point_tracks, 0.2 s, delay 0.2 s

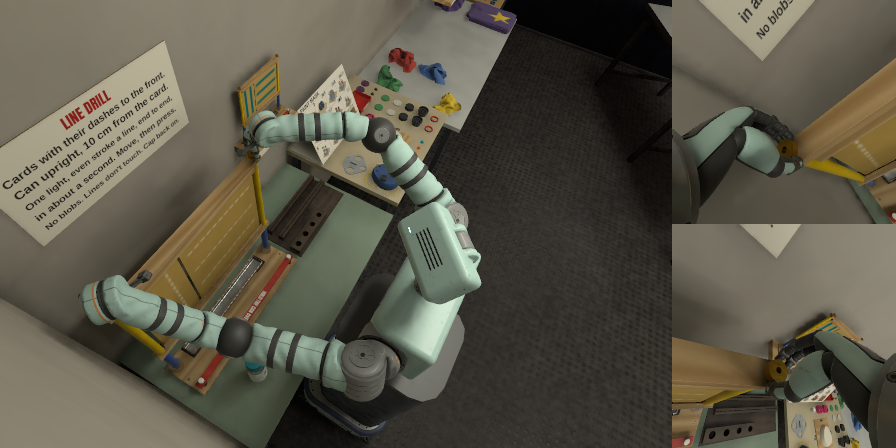R -250 -213 1135, -9 54 84, -49 -75 44, 25, tips 12 20 105, 21 59 106, 5 57 104. L -512 189 845, -9 54 84, 93 34 -12, 25, tips 14 -21 105, 20 -57 105, 6 -60 105. Base. Camera 1481, 10 -54 -84
0: (248.5, 122.4, 1.034)
1: (255.5, 157.8, 1.125)
2: (249.6, 147.7, 1.145)
3: (0.012, 0.020, 0.105)
4: (0.021, 0.059, 0.106)
5: (0.005, 0.057, 0.104)
10: (82.5, 285.9, 0.745)
11: (116.6, 310.6, 0.843)
12: (99.4, 303.4, 0.848)
13: (0.014, -0.021, 0.105)
14: (0.020, -0.057, 0.105)
15: (0.006, -0.060, 0.105)
base: (0.000, 0.000, 0.000)

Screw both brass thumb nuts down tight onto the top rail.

0: (249.8, 122.0, 1.035)
1: (261.9, 153.6, 1.135)
2: (245.6, 151.2, 1.134)
3: (0.013, 0.022, 0.104)
4: (0.020, 0.057, 0.105)
5: (0.005, 0.059, 0.106)
10: (84.4, 284.7, 0.745)
11: (120.9, 300.5, 0.855)
12: (97.3, 311.5, 0.837)
13: (0.013, -0.022, 0.105)
15: (0.006, -0.061, 0.105)
